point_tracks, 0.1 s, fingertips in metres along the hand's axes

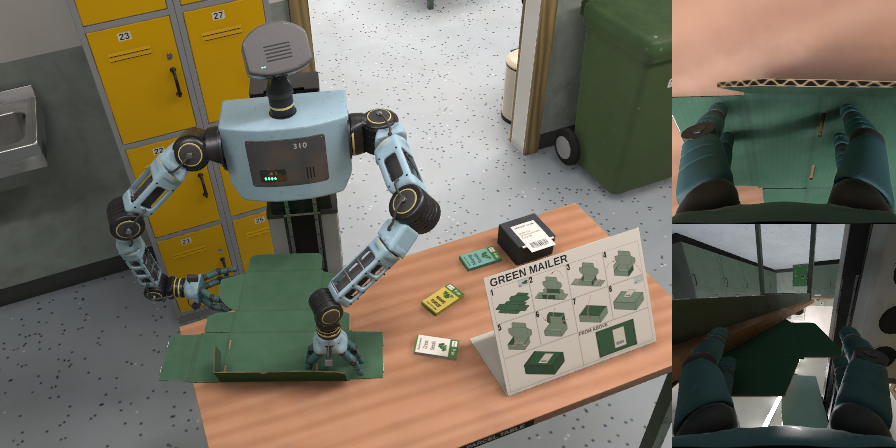R -314 194 2046, 100 3 -3, 4 -66 75, 112, tips 19 -66 131, 19 66 131, -19 66 131, -19 -66 131. L -6 359 1740, 8 76 65, -100 4 8, 112, tips 18 67 131, 19 -67 131, -19 -67 131, -19 67 131. Base. Camera 2223, -8 -75 -65
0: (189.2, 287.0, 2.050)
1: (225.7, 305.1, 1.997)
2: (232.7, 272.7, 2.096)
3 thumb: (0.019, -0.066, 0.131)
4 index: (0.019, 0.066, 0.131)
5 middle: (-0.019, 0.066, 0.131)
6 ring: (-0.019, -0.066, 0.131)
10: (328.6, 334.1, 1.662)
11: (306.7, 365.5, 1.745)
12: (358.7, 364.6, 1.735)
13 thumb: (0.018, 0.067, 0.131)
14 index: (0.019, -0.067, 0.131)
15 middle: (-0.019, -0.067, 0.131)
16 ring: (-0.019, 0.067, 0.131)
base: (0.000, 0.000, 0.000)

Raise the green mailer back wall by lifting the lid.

0: (204.6, 286.7, 2.044)
1: (241.7, 304.9, 1.992)
2: (247.9, 272.4, 2.091)
3 thumb: (0.019, -0.065, 0.131)
4 index: (0.019, 0.065, 0.131)
6 ring: (-0.019, -0.065, 0.131)
10: (329.2, 336.8, 1.669)
11: (309.3, 367.8, 1.753)
12: (357.4, 366.8, 1.743)
13 thumb: (0.018, 0.065, 0.131)
14 index: (0.019, -0.064, 0.133)
15 middle: (-0.019, -0.062, 0.133)
16 ring: (-0.019, 0.064, 0.132)
